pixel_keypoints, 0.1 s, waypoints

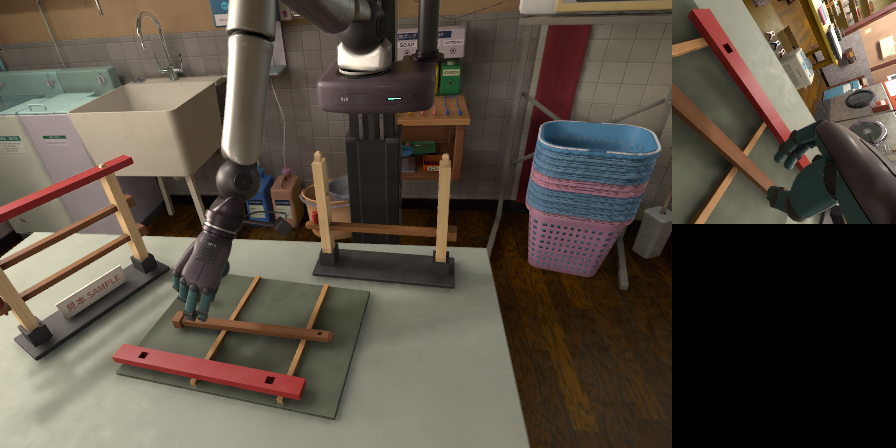R -239 148 751, -29 75 59, -20 56 -81, 28, tips 15 25 124, 24 68 126, 6 68 125, -10 40 66, -21 39 60. Base. Camera 590, -8 -83 -55

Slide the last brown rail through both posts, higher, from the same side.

R376553503374609500364633506t500500500i500499499m500500500r500500500l500500500 B500500500
